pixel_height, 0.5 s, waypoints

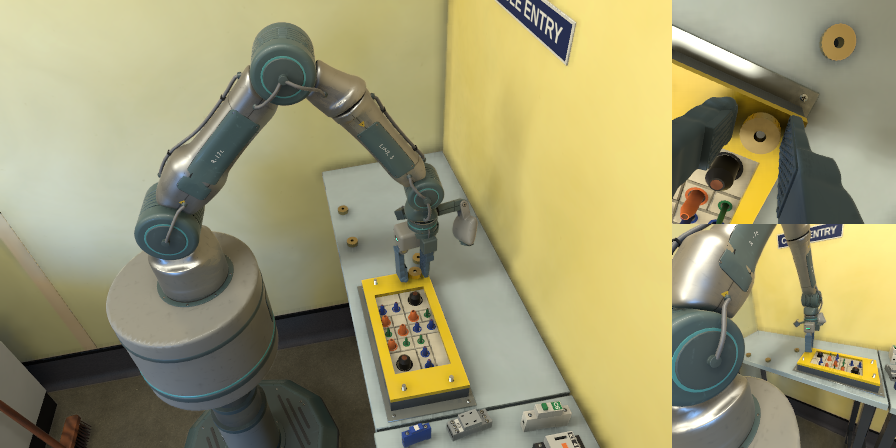R 102 914 828, 0 100 0, 96 0 28, 38. Base. Camera 973, -7 67 74, 99 11 0

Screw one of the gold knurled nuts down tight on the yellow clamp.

R414266060501367499500 B500500500
